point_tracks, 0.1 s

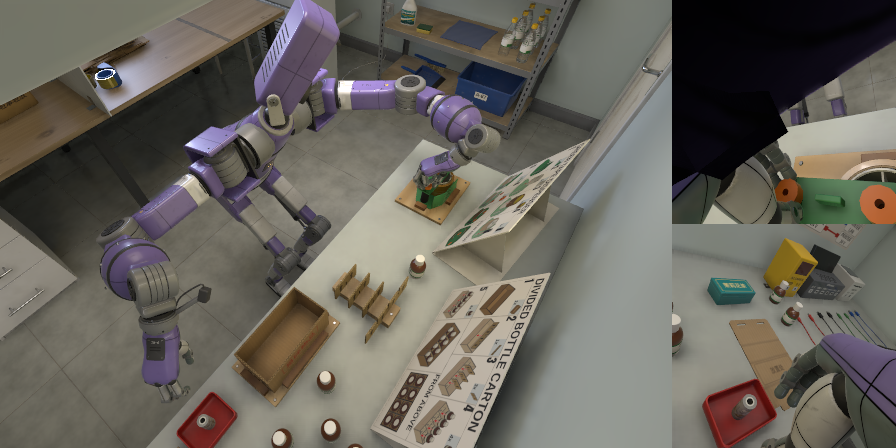R -305 304 730, 3 59 81, -3 81 -59, 40, tips 15 20 125, 23 74 125, 6 74 125, -10 40 66. L 289 -124 1121, 3 60 80, 100 4 -7, 18, tips 16 -31 124, 23 -64 125, 6 -64 125, -11 -43 56. Base. Camera 935, -3 -59 -81
0: (159.6, 355.7, 0.633)
1: (188.5, 358.0, 0.748)
2: (180.2, 389.1, 0.712)
3: (0.015, 0.020, 0.125)
4: (0.023, 0.074, 0.125)
5: (0.006, 0.074, 0.125)
6: (-0.010, 0.040, 0.066)
10: (435.2, 154.2, 1.025)
11: (434.0, 183.4, 1.120)
12: (421.6, 182.9, 1.122)
13: (0.016, -0.031, 0.124)
14: (0.023, -0.064, 0.125)
15: (0.006, -0.064, 0.125)
16: (-0.011, -0.043, 0.056)
base: (0.000, 0.000, 0.000)

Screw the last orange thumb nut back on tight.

0: (159.7, 355.4, 0.633)
1: (188.6, 357.8, 0.748)
2: (180.3, 388.8, 0.712)
5: (0.006, 0.073, 0.125)
10: (435.3, 154.3, 1.024)
11: (431.6, 183.2, 1.120)
12: (424.1, 182.7, 1.122)
13: (0.016, -0.057, 0.114)
14: (0.022, -0.052, 0.121)
15: (0.006, -0.051, 0.119)
16: (-0.011, -0.043, 0.055)
